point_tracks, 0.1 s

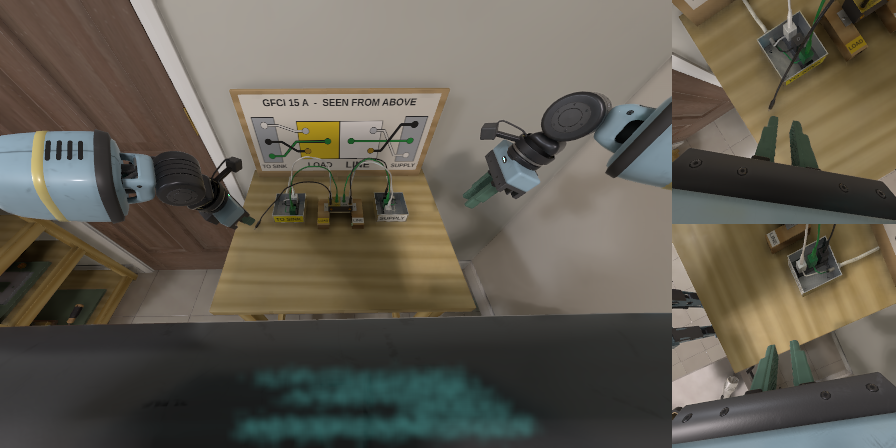R 312 -58 517, -32 53 78, 20 -77 61, 18. L -232 -17 580, 17 29 94, 71 62 -32, 18. Base. Head -1 52. Camera 556, 0 -61 -79
0: (520.4, 158.2, 0.423)
1: (471.5, 203.6, 0.505)
2: (468.7, 192.1, 0.528)
10: (213.8, 198.5, 0.466)
11: (249.8, 221.1, 0.574)
12: (241.2, 212.2, 0.586)
base: (0.000, 0.000, 0.000)
head: (-0.021, 0.910)

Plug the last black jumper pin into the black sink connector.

0: (520.6, 158.2, 0.423)
1: (471.6, 203.6, 0.505)
2: (468.8, 192.1, 0.528)
10: (218.8, 204.6, 0.498)
11: (251.2, 223.6, 0.608)
12: (244.0, 213.7, 0.618)
